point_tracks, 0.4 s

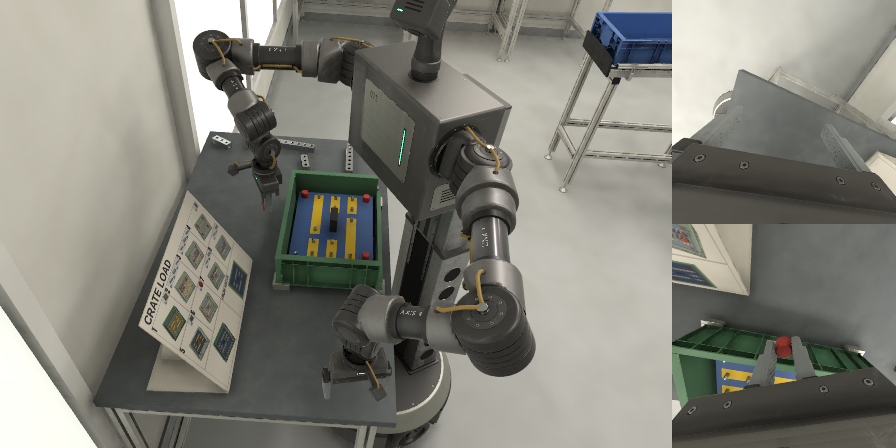R -200 -56 1425, -5 73 69, -38 -65 66, 22. L 40 356 1061, -5 73 68, -99 7 -15, 110. Base. Camera 1096, 5 -73 -68
0: (263.8, 170.7, 1.343)
1: (267.9, 208.4, 1.411)
2: (263.8, 199.3, 1.439)
10: (358.0, 357.9, 0.979)
11: (323.8, 391.7, 1.052)
12: (382.9, 384.3, 1.071)
base: (0.000, 0.000, 0.000)

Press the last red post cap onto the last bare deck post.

0: (284.9, 183.1, 1.285)
1: (285.8, 219.3, 1.360)
2: (285.6, 214.3, 1.374)
10: (358.1, 358.1, 0.979)
11: (323.8, 391.9, 1.052)
12: (383.0, 384.5, 1.071)
